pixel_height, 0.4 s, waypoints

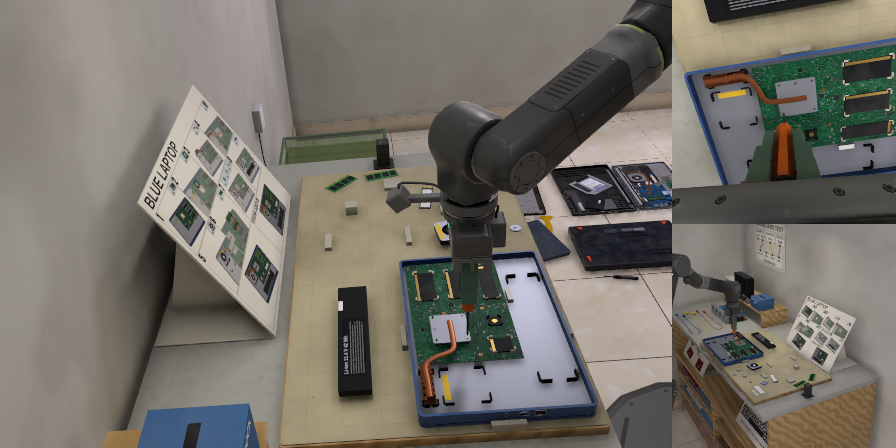R 120 593 711, 0 100 0, 7 0 100, 17. Base. Camera 724, -5 55 83, 100 10 0

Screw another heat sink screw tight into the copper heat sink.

R467292125500536500483 B500500500
